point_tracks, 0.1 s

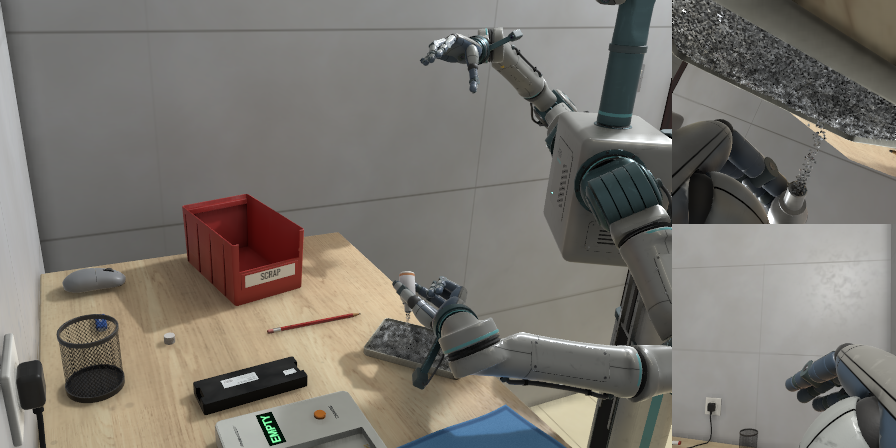R 250 -322 1314, -22 81 -55, -77 -49 -41, 93, tips 15 -10 122, 21 103 119, 4 105 123, -13 105 119, -28 101 98. L 118 109 1042, -63 -48 60, -59 -21 -78, 16, tips 15 -29 123, 23 -57 122, 7 -62 124, -8 -29 64, -17 -31 56. Camera 576, 3 -93 -38
0: (460.0, 33.6, 1.380)
1: (472.0, 85.7, 1.338)
2: (434.8, 54.0, 1.291)
3: (0.015, -0.010, 0.122)
4: (0.021, 0.103, 0.119)
5: (0.004, 0.105, 0.123)
6: (-0.013, 0.105, 0.119)
7: (-0.028, 0.101, 0.098)
10: (459.9, 330.4, 0.970)
11: (400.1, 286.8, 1.028)
12: (410.8, 289.5, 1.056)
13: (0.015, -0.029, 0.123)
14: (0.023, -0.057, 0.122)
15: (0.007, -0.062, 0.124)
16: (-0.008, -0.029, 0.064)
17: (-0.017, -0.031, 0.056)

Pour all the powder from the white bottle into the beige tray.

0: (460.1, 33.5, 1.380)
1: (472.1, 85.7, 1.338)
2: (434.9, 54.0, 1.291)
10: (459.9, 329.2, 0.970)
11: (402.4, 284.1, 1.030)
12: (408.6, 284.9, 1.046)
13: (0.016, -0.042, 0.119)
14: (0.022, -0.052, 0.120)
15: (0.006, -0.055, 0.121)
16: (-0.008, -0.029, 0.063)
17: (-0.016, -0.031, 0.057)
